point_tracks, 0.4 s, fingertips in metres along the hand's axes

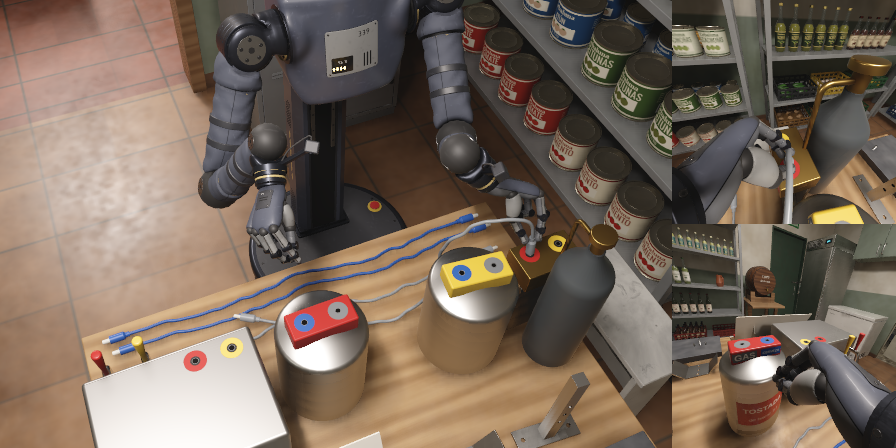R -79 60 1347, 40 84 37, -38 52 -76, 0, tips 16 49 122, 25 53 126, 5 47 123, -10 41 61, -21 40 55. L 375 21 1385, 24 93 29, -92 32 -25, 11, tips 15 -34 125, 25 -57 126, 7 -63 126, -10 -40 66, -21 -39 59. Base. Camera 2165, 1 -60 -80
0: (264.9, 200.7, 1.303)
1: (295.1, 252.0, 1.355)
2: (290.6, 257.9, 1.340)
3 thumb: (0.016, 0.049, 0.122)
4 index: (0.025, 0.053, 0.126)
5 middle: (0.005, 0.047, 0.123)
6 ring: (-0.010, 0.041, 0.061)
7 little: (-0.021, 0.040, 0.055)
10: (518.8, 175.3, 1.350)
11: (522.5, 236.6, 1.381)
12: (536.0, 231.5, 1.389)
13 thumb: (0.015, -0.034, 0.125)
14 index: (0.025, -0.057, 0.126)
15 middle: (0.007, -0.063, 0.126)
16 ring: (-0.010, -0.040, 0.066)
17 little: (-0.021, -0.039, 0.059)
base: (0.000, 0.000, 0.000)

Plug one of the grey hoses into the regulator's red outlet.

0: (264.8, 199.9, 1.303)
1: (295.0, 251.2, 1.355)
2: (290.5, 257.1, 1.340)
3 thumb: (0.015, 0.045, 0.123)
4 index: (0.024, 0.051, 0.125)
5 middle: (0.005, 0.050, 0.125)
6 ring: (-0.011, 0.041, 0.060)
7 little: (-0.021, 0.040, 0.054)
10: (518.3, 174.3, 1.351)
11: (518.4, 237.0, 1.380)
12: (539.1, 229.1, 1.391)
13 thumb: (0.015, -0.026, 0.125)
14 index: (0.025, -0.069, 0.125)
15 middle: (0.007, -0.067, 0.126)
16 ring: (-0.010, -0.040, 0.065)
17 little: (-0.021, -0.039, 0.060)
